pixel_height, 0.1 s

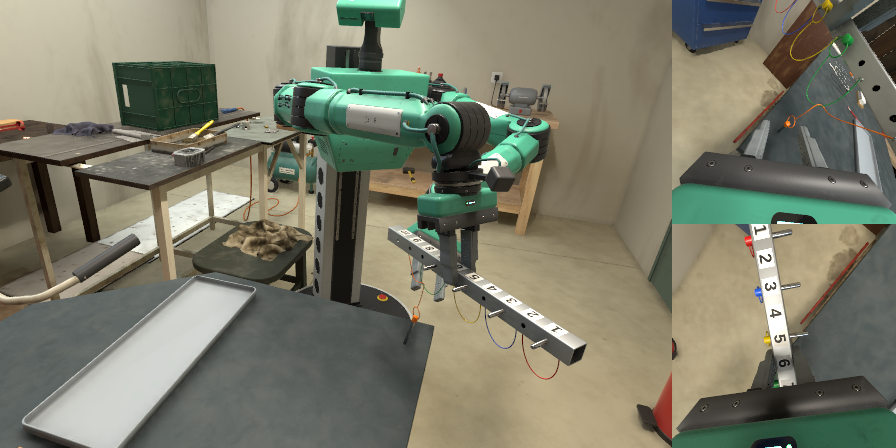R 196 303 534, 13 97 -23, -88 0 -48, 25. L 190 410 662, -21 51 -83, -88 -47 -7, 42. Camera 501, 2 40 92, 100 -5 0

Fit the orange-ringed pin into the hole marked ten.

R459272200500500500475 L424291087497503494500
